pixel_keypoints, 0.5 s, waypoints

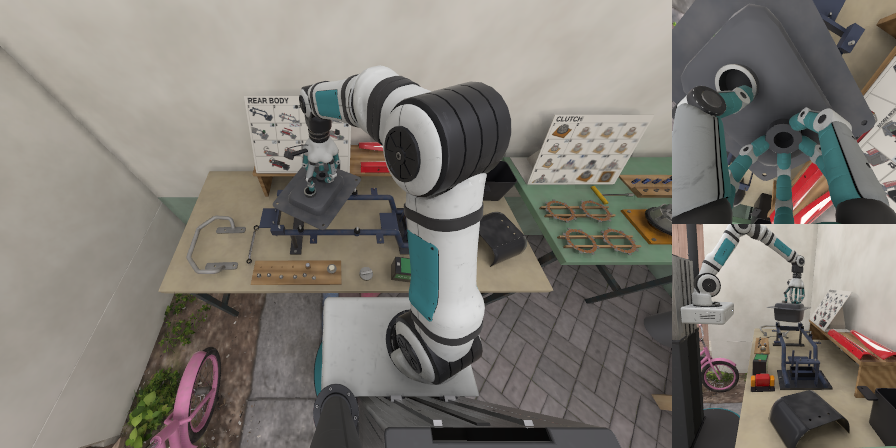R -47 -167 762, 0 54 84, 48 -74 47, 62, tips 0 -66 146, 23 -8 146, 14 21 146, -15 21 146, -24 -8 146. Base. Head 0 57. Camera 906, 0 -54 -84

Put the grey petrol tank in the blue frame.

R498388514489434530507428493t500539492i463512471m481464471r518465472l538513470 B500500500
